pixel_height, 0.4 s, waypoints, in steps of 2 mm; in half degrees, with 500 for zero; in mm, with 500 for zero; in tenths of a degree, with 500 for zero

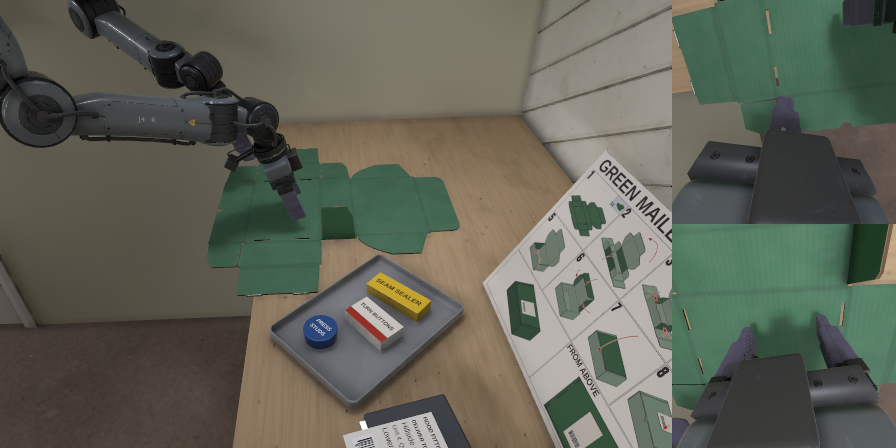R -103 593 890, 28 96 6, 17 1 -99, 80. L -219 551 1027, 34 94 1, -28 12 -95, 0. Base. Camera 1455, -2 59 80, 100 3 0

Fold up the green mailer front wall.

R295201431500501500500 L215171429470500465501 B500500500
